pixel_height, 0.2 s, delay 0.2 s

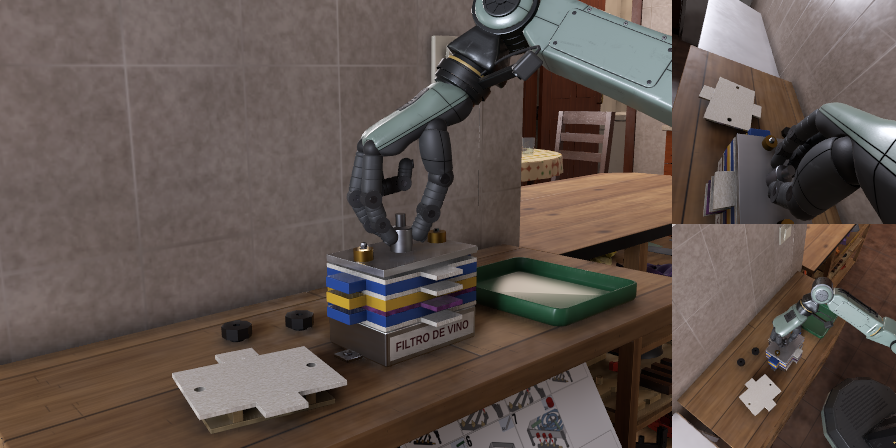R 72 152 748, 0 100 0, -100 0 -5, 15, tips 20 40 148, 32 73 149, 7 75 149, -13 48 75. Camera 286, -1 19 98, 100 3 0

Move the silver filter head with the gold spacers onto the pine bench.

R399182183500500500485t503529489i496485495m500483493r500501495
